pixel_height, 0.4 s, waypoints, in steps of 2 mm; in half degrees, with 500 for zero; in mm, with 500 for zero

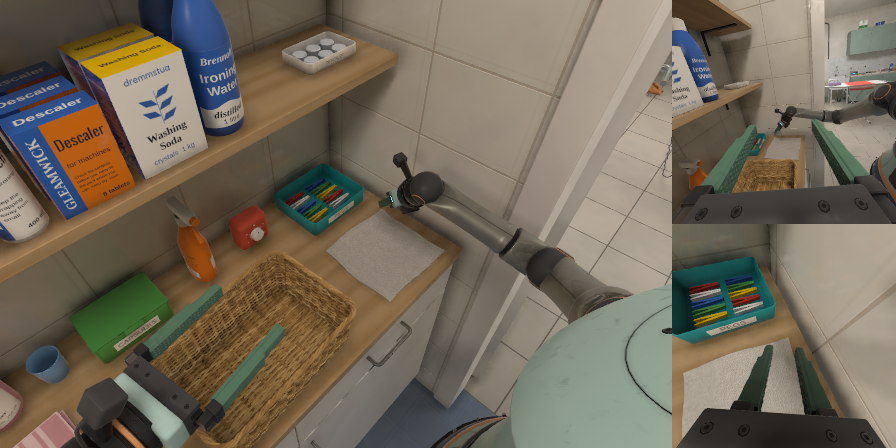R 136 753 784, -21 76 61, 94 -1 33, 32. L -107 411 245, 54 7 84, 84 4 -55, 80. Camera 1725, 0 73 68, 100 1 0

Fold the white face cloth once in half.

R382210450500500500500 L241315657
